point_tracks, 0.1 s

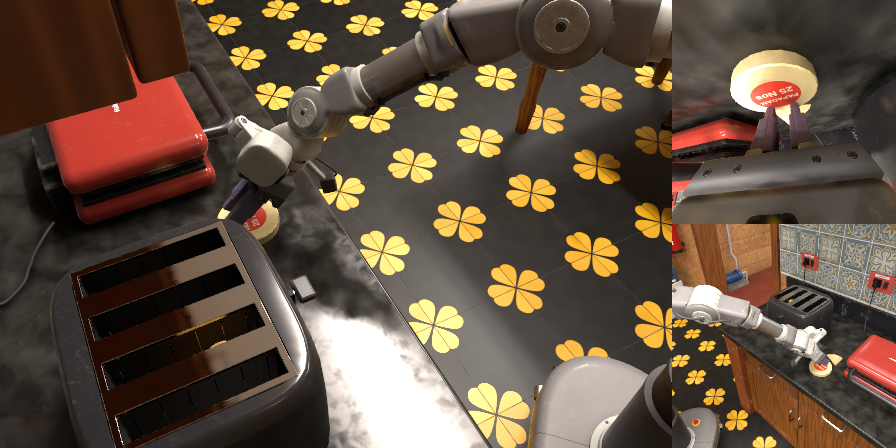R -159 -19 976, -61 61 50, 20 73 -65, 20. Camera 758, 0 -66 -75
0: (276.7, 160.5, 0.916)
1: (233.0, 202.1, 0.989)
2: (235.4, 220.2, 0.964)

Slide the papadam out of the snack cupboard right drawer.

0: (276.8, 163.5, 0.920)
1: (233.3, 204.6, 0.993)
2: (235.7, 222.6, 0.968)
